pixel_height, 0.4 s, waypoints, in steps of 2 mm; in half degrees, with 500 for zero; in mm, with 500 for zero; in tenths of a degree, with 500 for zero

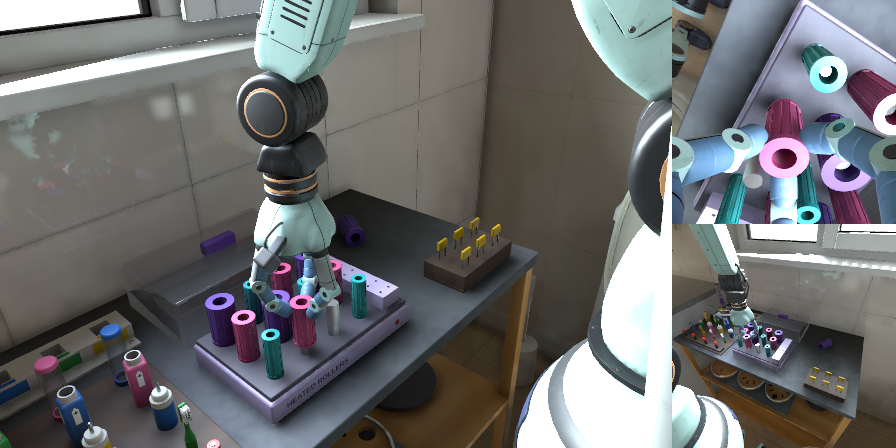R -61 392 546, 0 100 0, -72 0 70, 24, tips 0 -20 145, 18 10 145, -17 9 145. Base. Camera 1272, -2 46 89, 100 5 0

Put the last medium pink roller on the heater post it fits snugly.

R302313431500500500505t500498500i502501500m498501500 B500500500
